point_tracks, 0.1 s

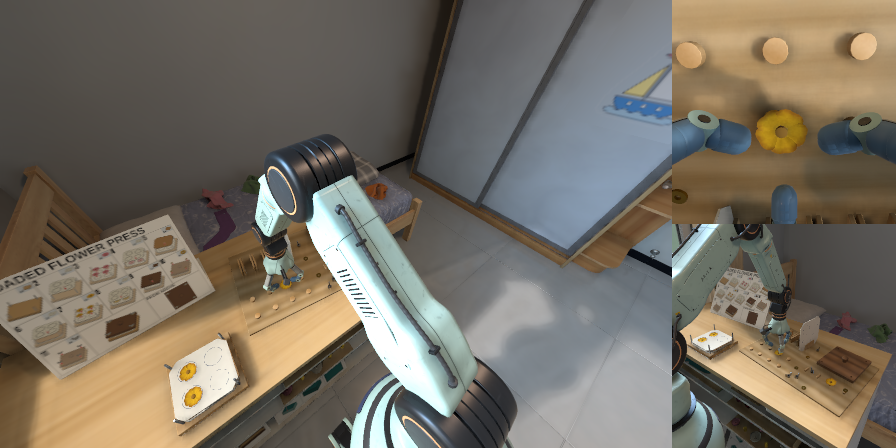R -181 195 809, 0 72 69, -100 -4 5, 48, tips 0 -32 133, 28 16 132, -27 16 132. Base. Camera 751, 0 -72 -70
0: (276.9, 257.8, 0.726)
1: (292.6, 279.7, 0.807)
2: (273.4, 278.7, 0.810)
3: (0.000, -0.032, 0.133)
4: (0.028, 0.016, 0.132)
5: (-0.027, 0.016, 0.132)
base: (0.000, 0.000, 0.000)

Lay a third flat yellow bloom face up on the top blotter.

0: (277.3, 258.6, 0.729)
1: (293.0, 280.3, 0.810)
2: (273.9, 279.3, 0.814)
3: (0.000, -0.032, 0.132)
5: (-0.027, 0.015, 0.132)
